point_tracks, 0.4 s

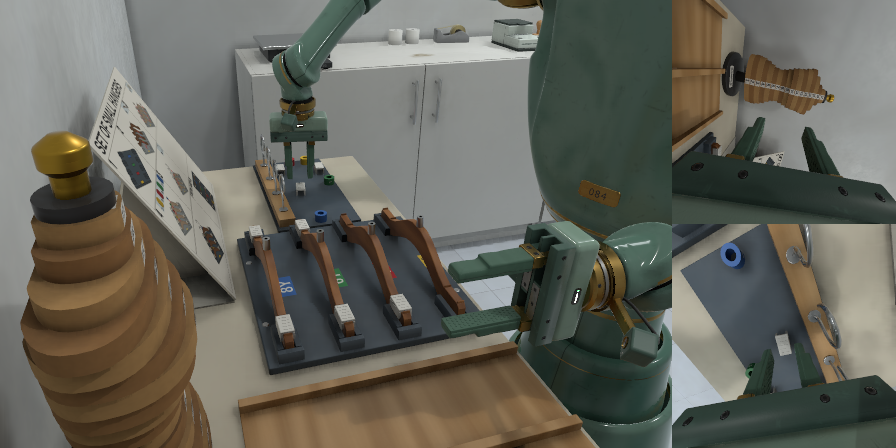R -74 -107 1088, 0 87 49, -99 5 -9, 30. L 115 70 488, -96 13 -24, 1 -87 -49, 52. Base. Camera 487, 0 -87 -49
0: (297.1, 114.0, 1.029)
1: (311.1, 170.4, 1.090)
2: (286.8, 171.3, 1.086)
10: (571.0, 278.6, 0.517)
11: (464.5, 266.1, 0.470)
12: (455.1, 329.0, 0.506)
base: (0.000, 0.000, 0.000)

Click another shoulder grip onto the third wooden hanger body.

0: (297.2, 117.9, 1.032)
1: (311.2, 174.0, 1.092)
2: (286.9, 174.9, 1.088)
10: (571.1, 278.9, 0.517)
11: (464.6, 266.4, 0.470)
12: (455.1, 329.2, 0.505)
